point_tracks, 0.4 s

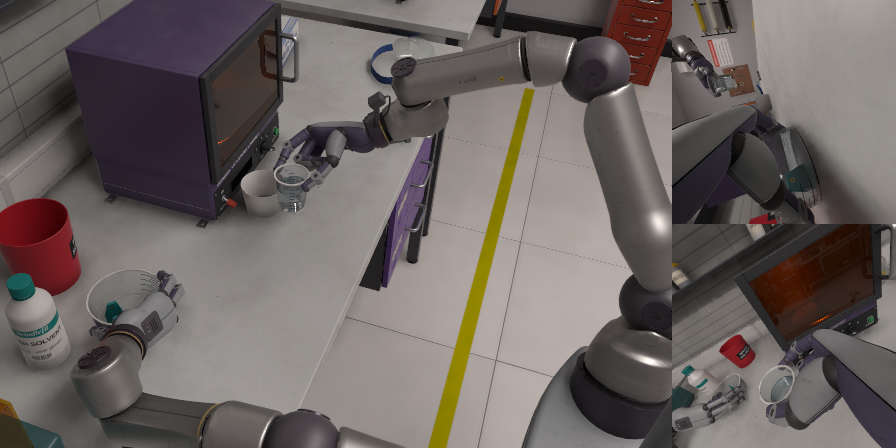R -71 -85 1162, -62 77 -15, -67 -42 61, 25, tips 16 17 137, 26 86 138, 6 31 79, -11 28 70. L -339 147 1110, -60 -10 79, -75 42 -51, 106, tips 17 15 134, 28 -115 137, 6 -117 138, -18 -120 132. Camera 885, 3 -75 -67
0: (336.7, 123.6, 1.180)
1: (302.5, 179.5, 1.148)
2: (286.3, 169.8, 1.176)
3: (0.016, 0.017, 0.137)
4: (0.026, 0.086, 0.138)
5: (0.006, 0.031, 0.079)
6: (-0.011, 0.028, 0.070)
10: (160.3, 326.9, 1.014)
11: (97.5, 329.4, 1.078)
12: (165.5, 292.8, 1.142)
13: (0.017, 0.015, 0.134)
14: (0.028, -0.115, 0.137)
15: (0.006, -0.117, 0.138)
16: (-0.018, -0.120, 0.132)

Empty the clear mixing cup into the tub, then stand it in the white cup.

0: (310.1, 105.9, 1.125)
1: (269.8, 162.1, 1.097)
2: (258.9, 155.3, 1.115)
3: (0.018, 0.031, 0.135)
4: (0.025, 0.071, 0.136)
5: (0.005, 0.031, 0.079)
10: (160.3, 327.0, 1.014)
11: (100.1, 328.0, 1.080)
12: (163.3, 294.0, 1.139)
13: (0.017, 0.002, 0.137)
14: (0.028, -0.107, 0.139)
15: (0.005, -0.112, 0.138)
16: (-0.018, -0.117, 0.132)
